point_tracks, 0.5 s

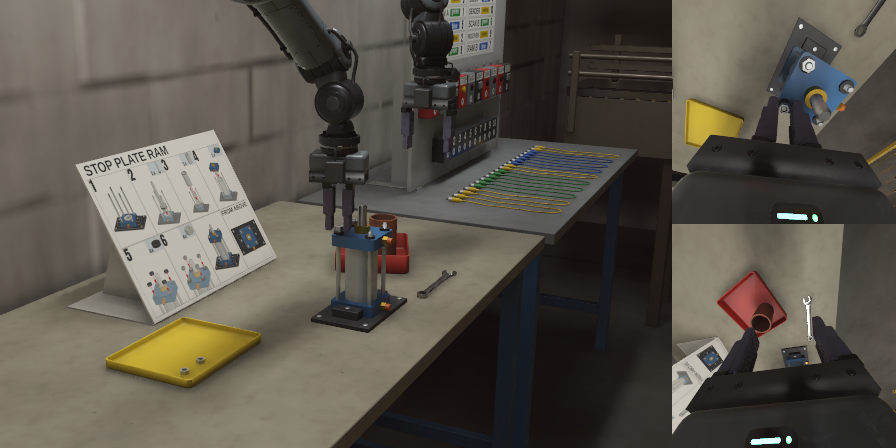R 184 -161 1768, -1 96 26, 90 13 -43, 76. L 5 -3 1511, 0 97 26, 98 5 -18, 20. Base. Camera 564, 1 -96 -26
0: (428.9, 83.0, 1.736)
1: (404.5, 141.0, 1.788)
2: (449.2, 145.1, 1.747)
10: (338.2, 152.5, 1.480)
11: (349.3, 221.9, 1.507)
12: (326.3, 220.7, 1.515)
base: (0.000, 0.000, 0.000)

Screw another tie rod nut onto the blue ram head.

0: (428.9, 83.1, 1.736)
1: (404.5, 141.0, 1.788)
2: (449.3, 145.2, 1.748)
10: (338.8, 152.5, 1.480)
11: (344.8, 219.0, 1.527)
12: (330.7, 223.7, 1.495)
